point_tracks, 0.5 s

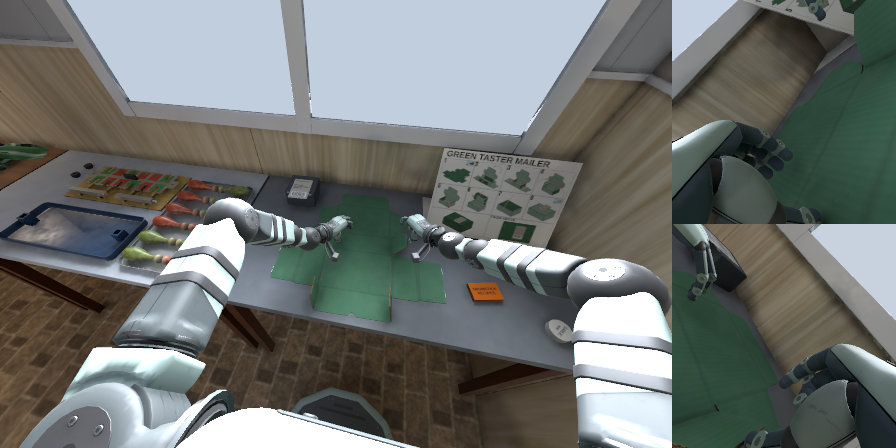R 235 24 790, -13 30 94, -32 -91 25, 31, tips 12 10 104, 12 70 105, 5 37 62, -8 34 56. L 32 33 857, 27 35 90, -58 81 -14, 47, tips 11 -10 105, 18 -70 106, 4 -70 105, -10 -70 102. Base. Camera 698, 0 -66 -76
0: (421.8, 218.9, 0.677)
1: (407.6, 237.2, 0.784)
2: (401.7, 223.4, 0.796)
3: (0.012, 0.010, 0.104)
4: (0.012, 0.070, 0.105)
5: (0.005, 0.037, 0.062)
6: (-0.008, 0.034, 0.056)
10: (334.8, 220.5, 0.750)
11: (338.5, 239.6, 0.853)
12: (349.0, 224.7, 0.862)
13: (0.011, -0.010, 0.105)
14: (0.018, -0.070, 0.106)
15: (0.004, -0.070, 0.105)
16: (-0.010, -0.070, 0.102)
base: (0.000, 0.000, 0.000)

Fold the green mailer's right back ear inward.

0: (434.1, 227.4, 0.695)
1: (418.5, 244.4, 0.802)
2: (412.6, 230.6, 0.815)
3: (0.013, 0.009, 0.104)
6: (-0.008, 0.034, 0.055)
10: (334.9, 221.5, 0.753)
11: (338.3, 240.9, 0.856)
12: (349.4, 225.1, 0.866)
13: (0.015, -0.007, 0.105)
base: (0.000, 0.000, 0.001)
